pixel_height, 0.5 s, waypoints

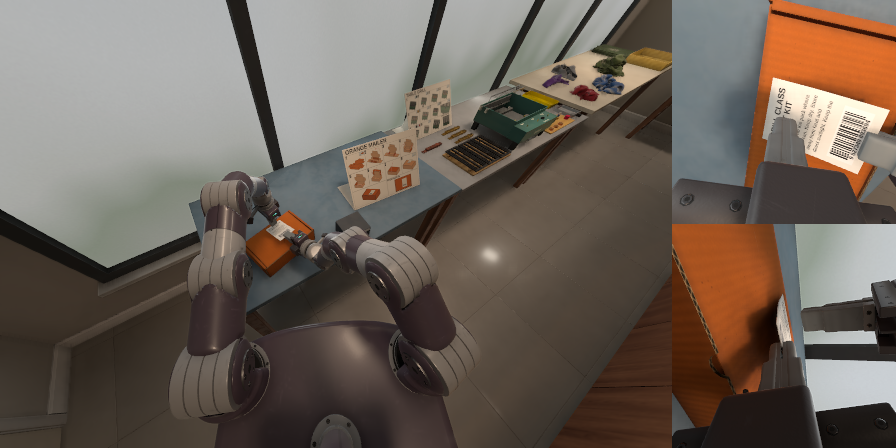R -196 759 515, -71 31 64, -23 -95 21, 0. L -264 747 573, -1 100 9, 74 7 -66, 0. Base. Camera 870, 0 80 60, 100 0 0

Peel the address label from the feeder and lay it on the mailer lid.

R288237100502500502513 L274226092501500500500 B500500500
